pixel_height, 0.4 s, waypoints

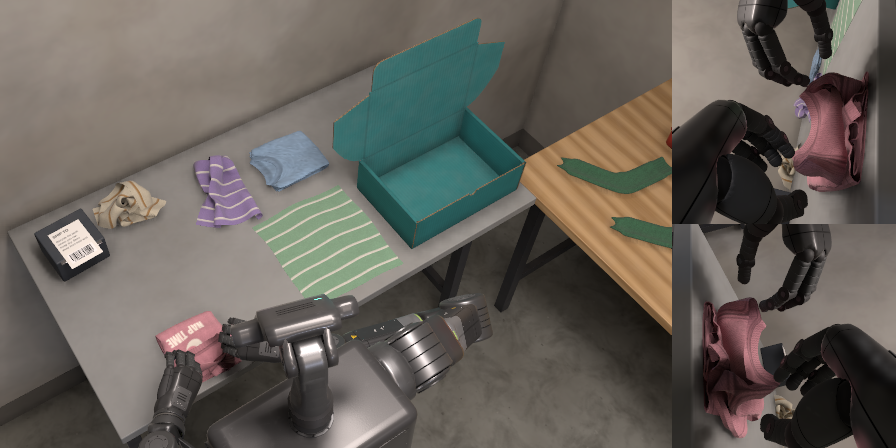R -156 1490 805, -50 65 58, -86 -46 -22, 32, tips 15 23 125, 21 70 126, 4 70 126, -12 71 121, -27 73 109. L -271 1489 728, -36 65 67, -51 46 -73, 31, tips 15 -23 124, 21 -70 126, 4 -70 125, -13 -70 121, -28 -72 109. Base. Camera 1560, 3 80 60, 100 -3 0

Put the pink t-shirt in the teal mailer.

R241318116465485461499t500500500i500500500m500500500r500500500l500500500 L161362116451515481499t500500500i500499499m500499500r500501500l500500500 B500500500
